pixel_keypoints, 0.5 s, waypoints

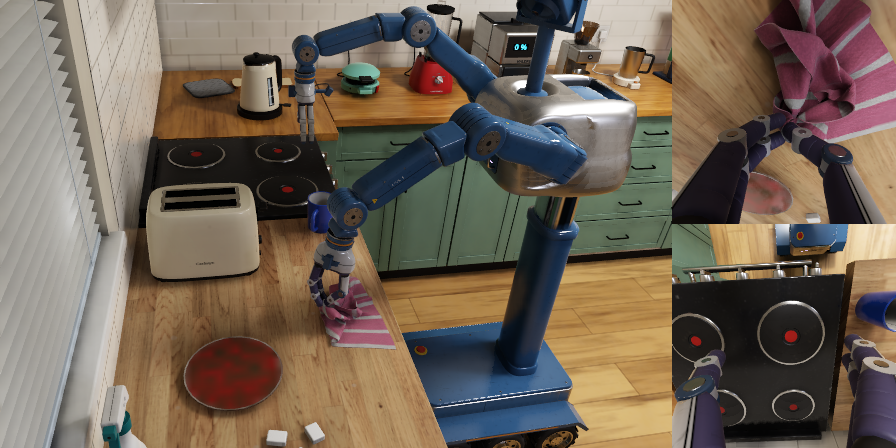R -97 -286 1771, -5 84 54, 19 54 -82, 126, tips 0 -75 146, 12 74 147, -12 74 147. L -25 170 1341, -20 86 46, 86 38 -33, 0, tips 0 7 147, 12 -6 148, -12 -5 148. Camera 931, 5 -84 -54

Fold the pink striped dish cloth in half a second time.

R468299500464342500471372500 L489556506482624506474618505t500483492i500515494m500513494
